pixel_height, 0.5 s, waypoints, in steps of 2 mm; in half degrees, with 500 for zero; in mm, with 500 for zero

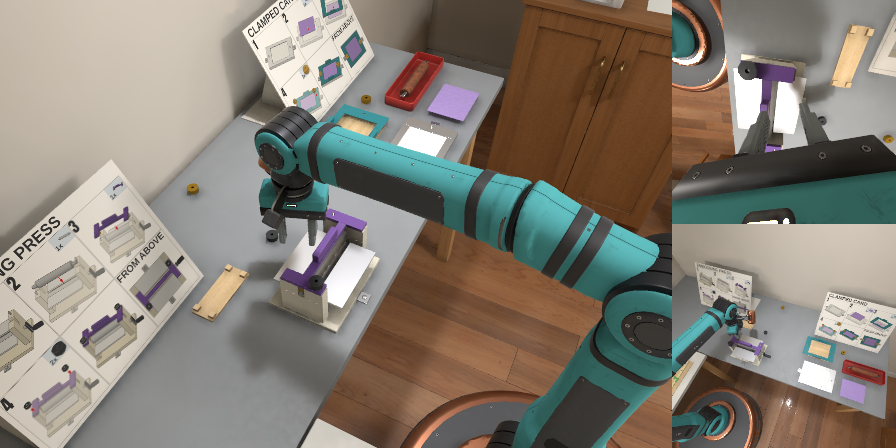R -75 821 703, 0 100 0, -99 0 11, 42. Camera 1795, -1 75 67, 100 1 0

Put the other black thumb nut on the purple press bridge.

R274212460500426501502
